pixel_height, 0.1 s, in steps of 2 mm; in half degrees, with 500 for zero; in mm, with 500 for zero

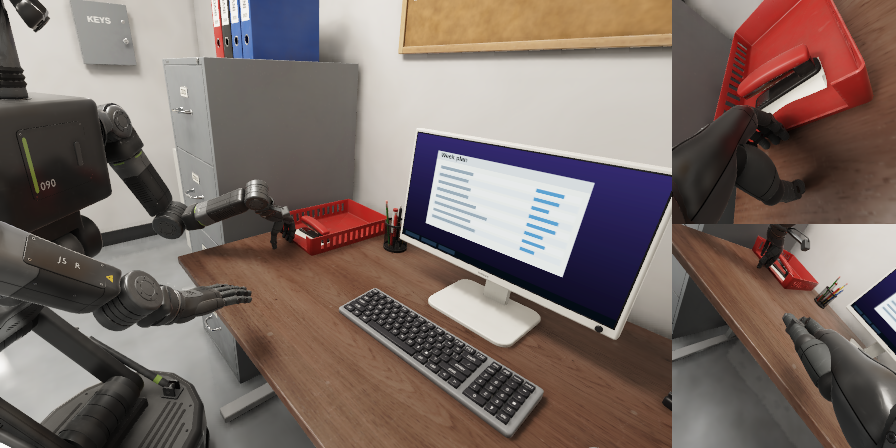R -250 485 577, 10 97 20, 44 -22 87, 29, tips 56 104 75, 27 143 97, 4 153 102, -18 145 97, -40 123 85. L -172 538 1096, -8 100 5, -59 0 -81, 57, tips 15 -10 124, 21 -81 126, 4 -83 125, -13 -84 122, -27 -86 109. Camera 1285, 1 39 92, 100 -2 0

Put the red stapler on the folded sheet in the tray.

R207329400500500500499t500500500i500500500m500500500r500500500l500500500 L288238374501496501501t500500500i500497500m500500500r500500500l500500500
